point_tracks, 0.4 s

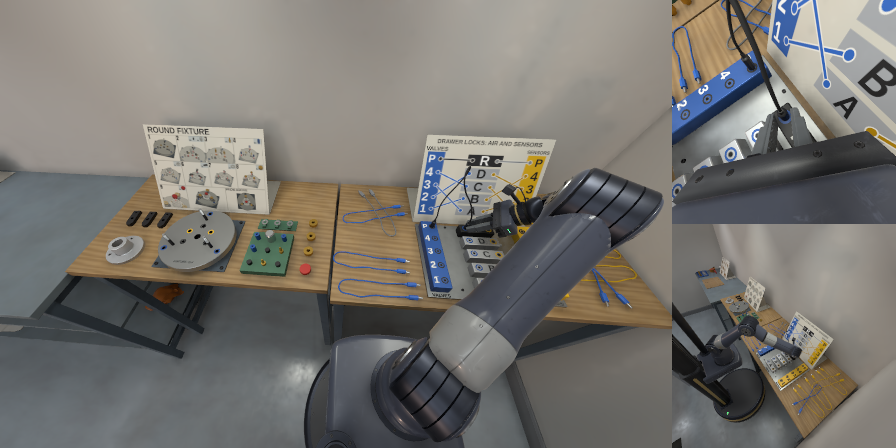R 453 6 770, -61 25 75, 42 -71 57, 21. Base. Camera 662, 0 -63 -78
0: (513.1, 215.0, 0.680)
1: (469.8, 229.3, 0.758)
2: (470.8, 220.5, 0.782)
base: (0.000, 0.000, 0.000)

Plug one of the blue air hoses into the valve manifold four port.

0: (516.0, 213.7, 0.673)
1: (472.0, 228.1, 0.752)
2: (472.9, 219.6, 0.775)
